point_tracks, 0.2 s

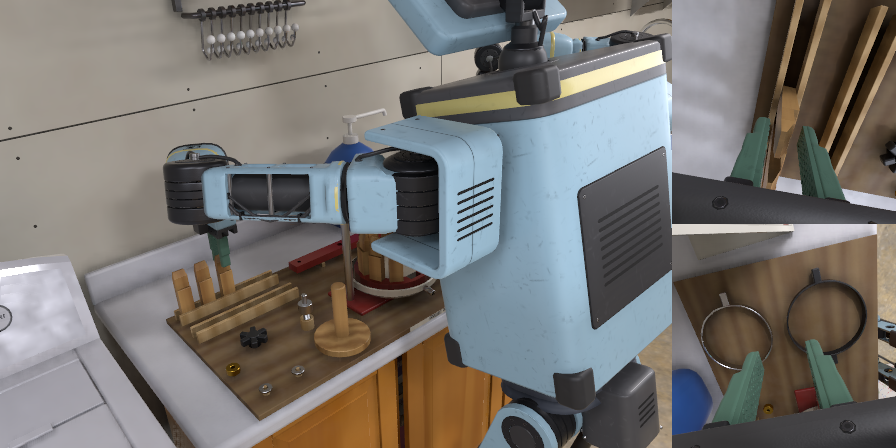R 386 -218 1415, 8 91 41, 63 27 -73, 38. L -255 76 1220, 7 91 41, 63 28 -73, 26. Base. Camera 679, -8 -91 -42
0: (486.5, 91.7, 1.366)
1: (475.5, 136.8, 1.436)
2: (494.4, 140.4, 1.394)
10: (211.5, 207.6, 1.170)
11: (225.3, 260.7, 1.203)
12: (215.5, 253.9, 1.236)
base: (0.000, 0.000, 0.000)

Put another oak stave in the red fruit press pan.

0: (486.5, 91.6, 1.366)
1: (475.6, 136.7, 1.436)
2: (494.4, 140.4, 1.393)
10: (212.7, 214.1, 1.176)
11: (226.4, 266.6, 1.209)
12: (216.6, 259.7, 1.242)
